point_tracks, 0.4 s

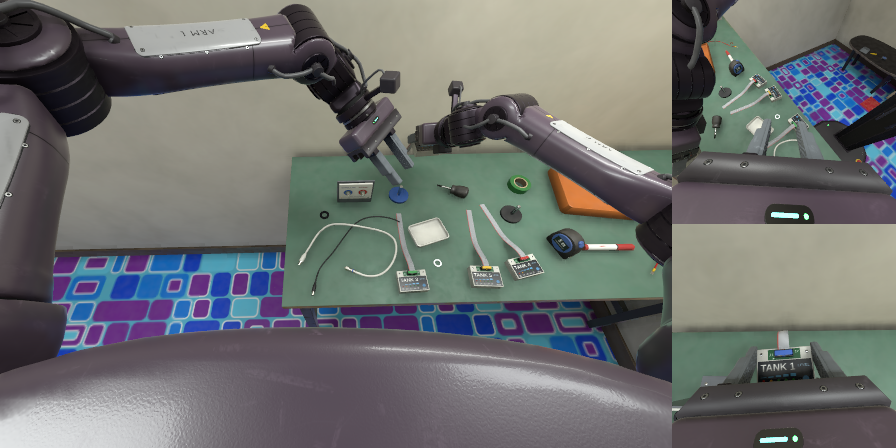R 242 -230 749, -7 -19 98, 99 -9 6, 74. L 122 -101 528, 64 68 37, -57 73 -36, 36. Base. Camera 1513, 0 -49 -87
0: (446.0, 131.3, 0.631)
1: (408.1, 138.4, 0.746)
2: (442.3, 135.9, 0.752)
10: (361.2, 117.6, 0.484)
11: (392.0, 179.5, 0.518)
12: (406.6, 159.8, 0.538)
base: (0.000, 0.000, 0.000)

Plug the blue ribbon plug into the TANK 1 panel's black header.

0: (421.8, 144.2, 0.715)
1: (396.2, 147.6, 0.834)
2: (424.7, 148.2, 0.832)
10: (360.8, 117.5, 0.484)
11: (391.7, 179.4, 0.518)
12: (406.2, 159.7, 0.538)
